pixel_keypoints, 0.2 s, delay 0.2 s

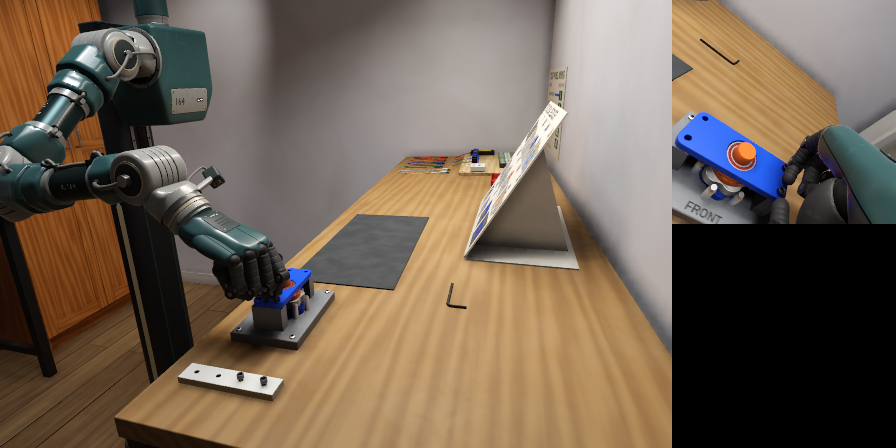R -105 106 579, 20 95 23, 91 -9 -41, 6, tips 18 31 107, 18 61 108, 6 43 73, -10 41 63, -21 39 58. Base. Camera 318, -6 -95 -30

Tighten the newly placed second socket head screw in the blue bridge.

R397491477416616487432609512t500501500i500500500m500500501r500500502l500500502 B500500500
